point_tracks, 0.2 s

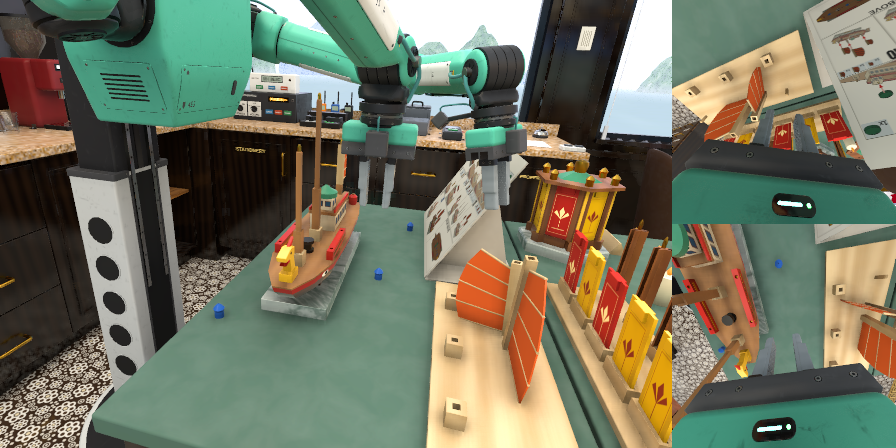R 64 -41 630, -4 93 37, 97 12 -20, 26. L 272 -40 651, 12 97 21, 73 -23 65, 30. Base. Camera 1200, 4 -93 -36
0: (380.1, 122.8, 0.586)
1: (360.2, 196.3, 0.635)
2: (387.8, 199.3, 0.626)
10: (493.6, 126.5, 0.626)
11: (502.5, 196.5, 0.667)
12: (489.1, 201.9, 0.634)
base: (0.000, 0.000, 0.000)

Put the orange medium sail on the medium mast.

0: (390.5, 141.3, 0.539)
1: (368.2, 219.5, 0.587)
2: (398.2, 223.0, 0.578)
10: (505.2, 139.9, 0.579)
11: (516.4, 213.0, 0.622)
12: (507.1, 221.2, 0.586)
